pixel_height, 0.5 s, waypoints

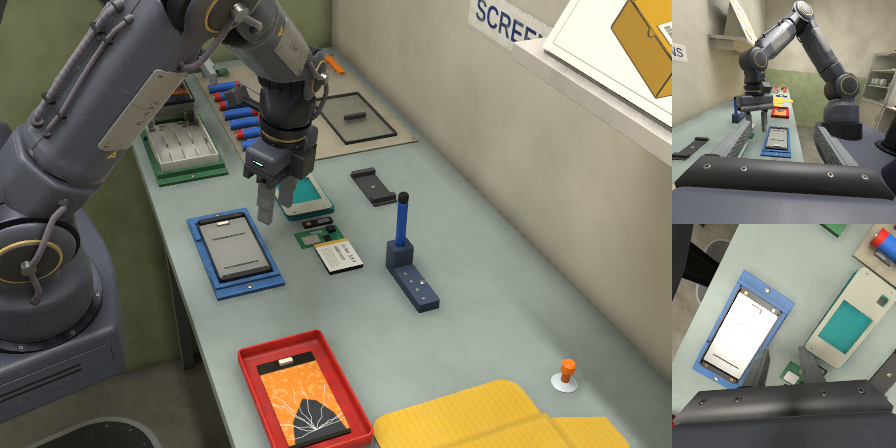R -81 594 885, -13 99 8, 51 0 86, 41. L -236 477 1053, 37 0 -93, -93 0 -37, 94. Base. Camera 640, 1 58 82, 100 -1 0

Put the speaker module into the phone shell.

R315204033509574508507 L178080163 B500500500
